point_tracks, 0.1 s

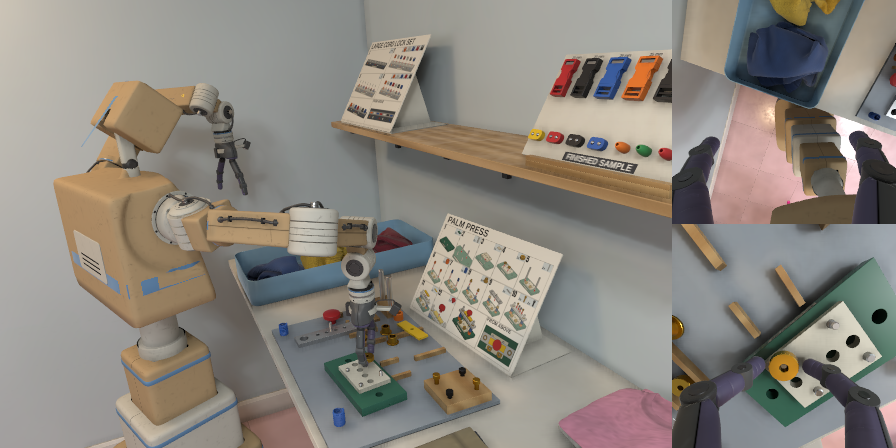R 75 307 1238, 10 95 30, -31 32 -89, 37, tips 0 -27 146, 0 26 147. L -329 -113 1662, 10 95 30, 67 16 -73, 126, tips 0 75 146, 0 -74 147. Base. Camera 1497, -10 -95 -30
0: (362.3, 307.9, 1.202)
1: (369.8, 347.4, 1.263)
2: (363.5, 360.5, 1.213)
3: (0.000, -0.027, 0.146)
4: (0.000, 0.026, 0.147)
10: (224.7, 149.4, 1.625)
11: (243.3, 189.8, 1.609)
12: (219.1, 184.5, 1.715)
13: (0.000, 0.075, 0.146)
14: (0.000, -0.074, 0.147)
base: (0.000, 0.000, 0.000)

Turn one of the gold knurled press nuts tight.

0: (362.1, 307.8, 1.202)
1: (363.6, 347.5, 1.265)
2: (369.5, 360.1, 1.211)
3: (0.000, -0.028, 0.146)
4: (0.000, 0.027, 0.147)
10: (224.6, 149.4, 1.626)
11: (243.4, 189.8, 1.609)
12: (219.1, 184.6, 1.715)
